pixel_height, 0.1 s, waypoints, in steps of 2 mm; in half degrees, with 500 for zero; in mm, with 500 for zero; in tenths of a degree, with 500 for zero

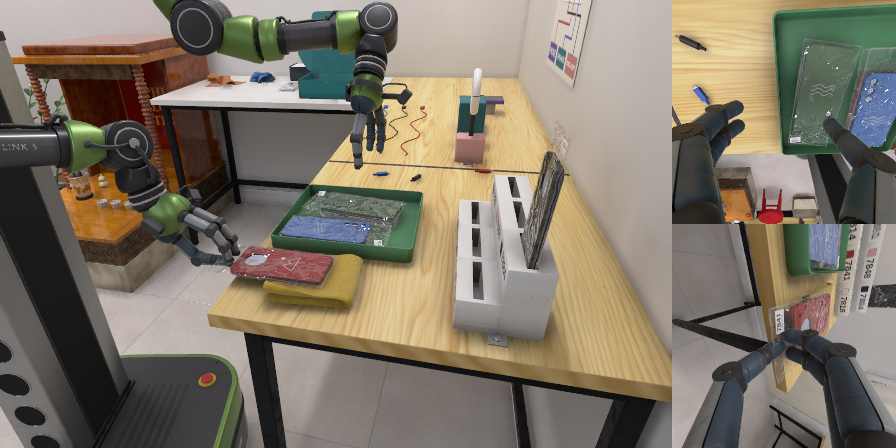R -196 381 611, 81 55 -22, 53 -84 -15, 0, tips 0 -7 145, 12 8 146, -12 8 146. L 53 291 848, 0 100 0, -38 0 -93, 87, tips 0 53 145, 12 -52 147, -12 -52 147. Base. Camera 1203, -2 47 88, 100 4 0

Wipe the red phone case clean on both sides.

R220256410501500502500t500527483i500477488m500477488 L366151456t500500500i500501500m500501500 B500500500
